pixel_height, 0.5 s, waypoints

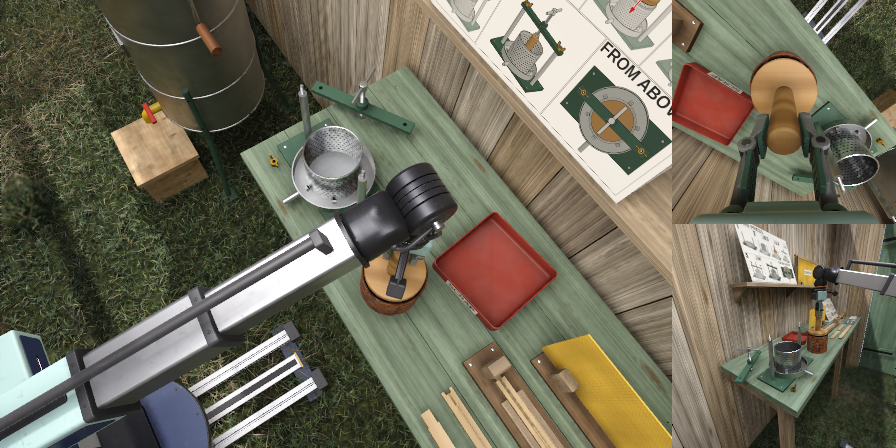R 97 771 242, 0 100 0, -97 0 23, 33. Base. Camera 1003, -2 93 36, 100 2 0

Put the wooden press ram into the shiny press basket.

R351218288500510500490 B500500500
